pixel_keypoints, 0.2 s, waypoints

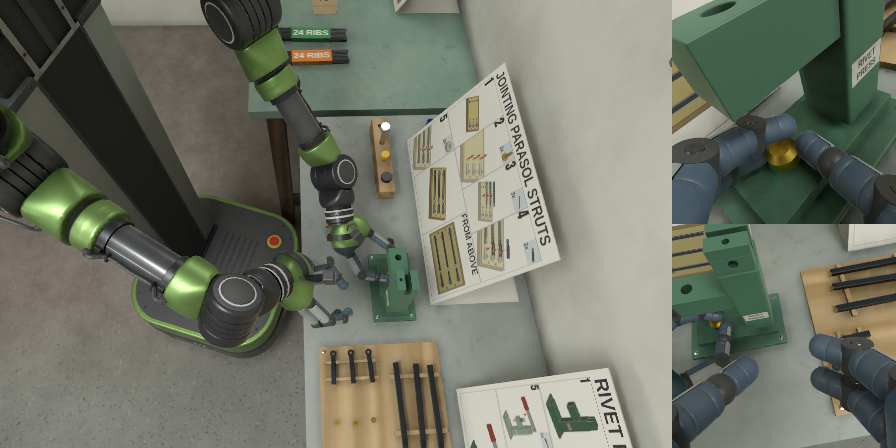R 8 128 771, 64 35 68, -5 91 -42, 32, tips 0 -25 145, 12 24 147, -12 24 147. L 113 98 943, 74 66 12, -67 74 -1, 8, tips 0 16 145, 12 -1 145, -12 -17 147. Base. Camera 927, 4 -42 -91

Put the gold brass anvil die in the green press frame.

R455581500504589499503629501t500500500i500500500m500500500 L511512500549573501556563501t500497499i500500500m500505498 B500500500
